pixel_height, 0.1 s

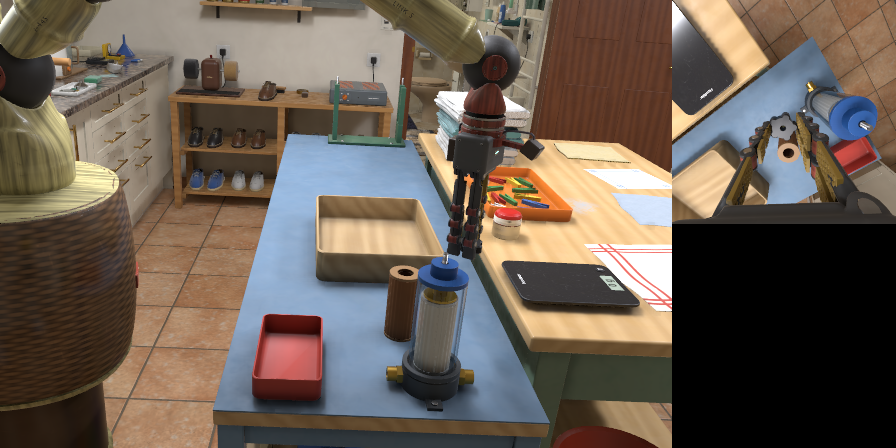R 236 384 916, 1 100 -1, -54 0 -84, 40. Base. Camera 597, 2 37 93, 100 -5 0

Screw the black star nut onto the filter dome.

R461227248500499501491 B500500500
